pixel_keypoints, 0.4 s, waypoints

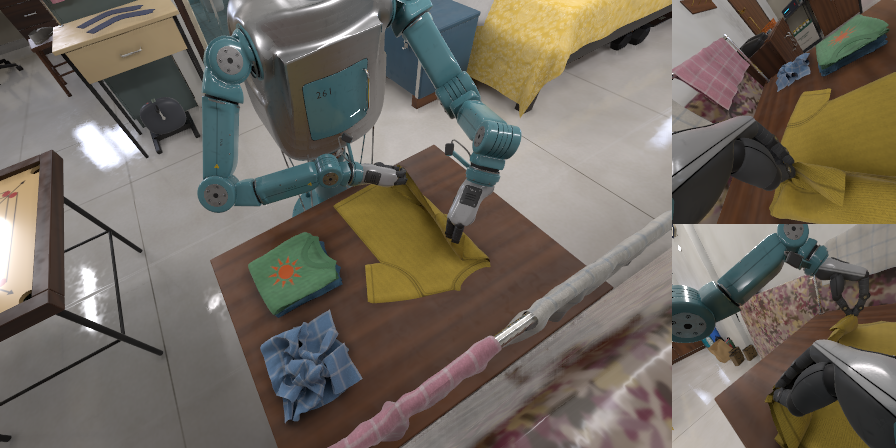R 179 -157 896, 59 -29 75, 77 47 -43, 0, tips 13 44 122, 17 57 124, 3 55 123. L 277 19 731, 13 57 81, 49 -75 45, 0, tips 14 -43 123, 19 -56 125, 4 -54 124. Base. Camera 1430, -12 -58 -81

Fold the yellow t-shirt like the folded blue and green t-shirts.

R536437514557417502563421501t506527485i503478490m501492496 L624464502t506470484i500520490m501508496 B500500500
